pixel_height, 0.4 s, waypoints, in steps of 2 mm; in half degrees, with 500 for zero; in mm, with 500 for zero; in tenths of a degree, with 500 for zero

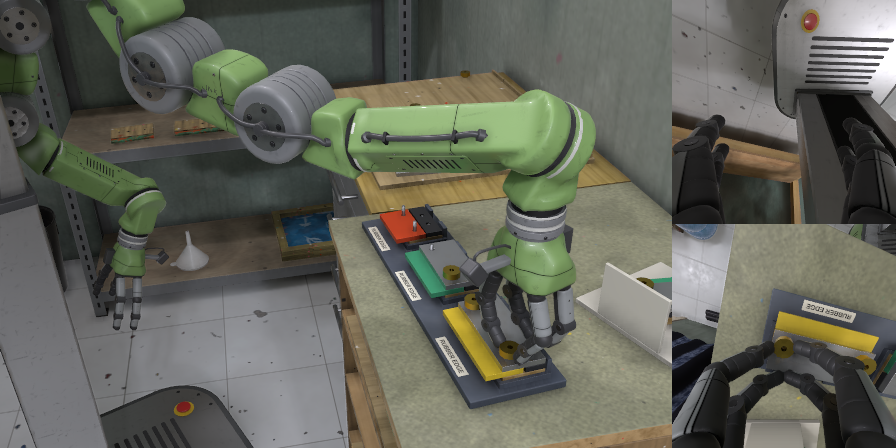R 188 541 648, 0 100 0, -50 0 86, 18, tips 18 -17 146, 18 17 146, -18 6 143, -18 -7 143. L -524 913 1255, -36 91 -22, 53 0 -85, 126, tips 18 74 147, 18 -74 147, -18 -74 147, -18 74 147. Base. Camera 1465, -3 50 86, 100 5 0

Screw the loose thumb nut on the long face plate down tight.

R526348462500608500486t500509496i500487495m500497499r500504498 L114305276 B500500500
